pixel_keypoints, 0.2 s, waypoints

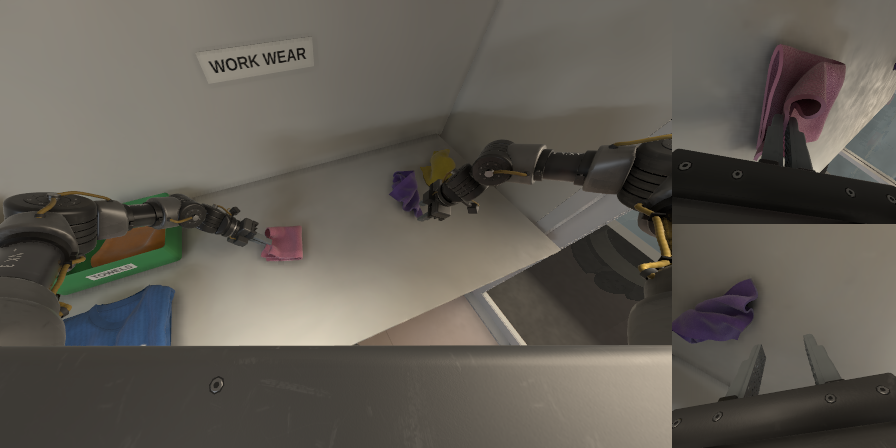R 292 -44 757, -17 29 94, -20 93 -32, 47. L -249 66 812, 67 40 63, 74 -40 -54, 4. Base. Head 0 56. Camera 748, 0 -56 -83

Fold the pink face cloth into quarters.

R607458500 L399506497433522492426528503 B500500500
